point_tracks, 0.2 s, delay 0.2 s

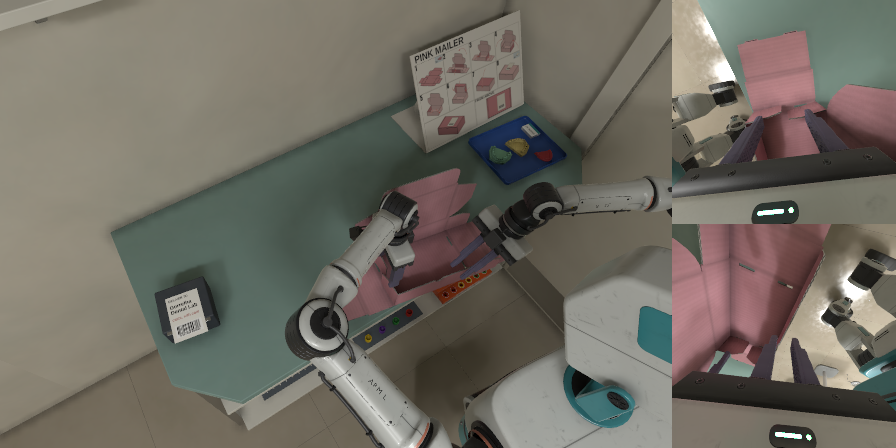R 303 107 1059, -45 59 67, 55 77 -32, 26. L 125 107 1082, 1 52 85, -34 -80 49, 77. Base. Camera 1902, 0 -53 -85
0: (494.5, 239.0, 0.979)
1: (454.2, 259.7, 1.066)
2: (466.3, 274.9, 1.052)
10: (390.5, 242.9, 0.980)
11: (378.1, 250.1, 1.106)
12: (393.5, 283.3, 1.058)
base: (0.000, 0.000, 0.000)

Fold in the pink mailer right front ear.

0: (529.6, 239.2, 0.977)
1: (492.5, 260.7, 1.072)
2: (499.1, 265.8, 1.070)
10: (388.4, 244.2, 0.993)
11: (376.5, 252.3, 1.119)
12: (391.9, 285.1, 1.069)
